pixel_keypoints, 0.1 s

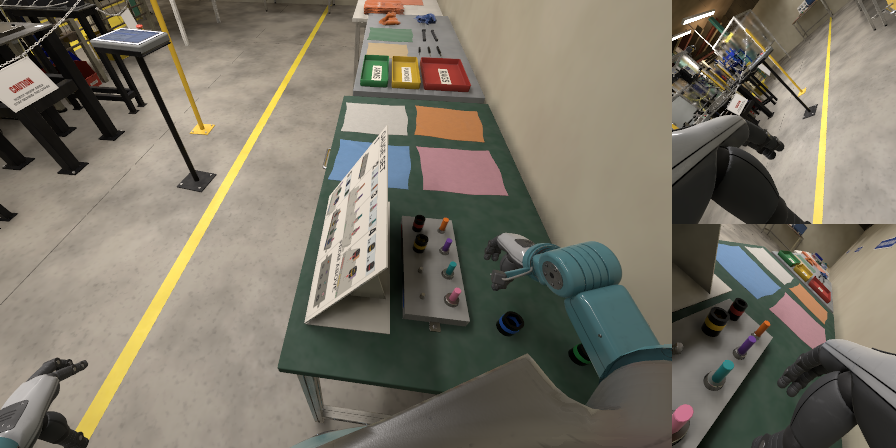R 339 99 619, 0 61 79, 17 -78 60, 57, tips 15 11 125, 21 83 126, 4 83 126. L -416 289 465, -9 51 86, 43 79 -43, 96, tips 15 12 123, 21 -106 124, 4 -106 125. Base. Head -20 49. Camera 1492, 0 -66 -75

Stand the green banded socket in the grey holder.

R707539469677612470672559477t500500500i500500500m500500500 L179769500 B500500500 E499500
